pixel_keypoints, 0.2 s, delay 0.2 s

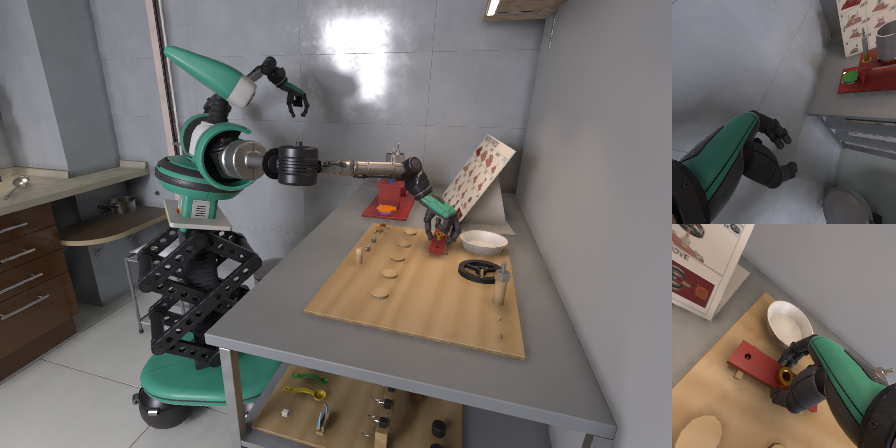R 301 39 1092, -1 94 34, 94 13 -33, 35, tips 15 22 124, 23 72 125, 7 72 125, -10 41 58, -21 41 53. L -160 -470 1608, 5 93 38, -89 21 -40, 28, tips 16 -25 124, 24 -68 126, 6 -68 125, -10 -40 66, -22 -39 59. Base. Camera 447, 0 -94 -35

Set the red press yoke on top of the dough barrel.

R605425496594484494609487499t501520495i499491498m500489497r499501498l500501498 L459290500458336502466334498t500500500i500500500m500500500r500500500l500500500 B500500500
